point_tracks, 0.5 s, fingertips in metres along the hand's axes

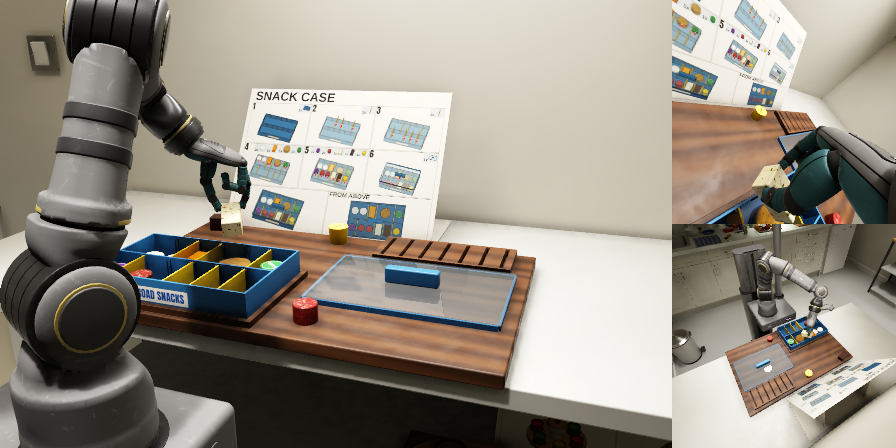R -165 -33 1008, 8 92 37, 99 -13 11, 15, tips 13 19 104, 13 57 106, 6 38 53. Base. Camera 406, -2 -95 -31
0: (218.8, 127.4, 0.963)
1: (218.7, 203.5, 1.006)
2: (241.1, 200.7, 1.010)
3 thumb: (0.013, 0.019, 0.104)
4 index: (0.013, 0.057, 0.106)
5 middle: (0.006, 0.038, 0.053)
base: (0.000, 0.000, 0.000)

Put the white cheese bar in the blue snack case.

0: (179.8, 143.9, 0.862)
1: (192.8, 219.2, 0.927)
2: (205.5, 219.6, 0.923)
3 thumb: (0.014, 0.031, 0.102)
4 index: (0.014, 0.045, 0.103)
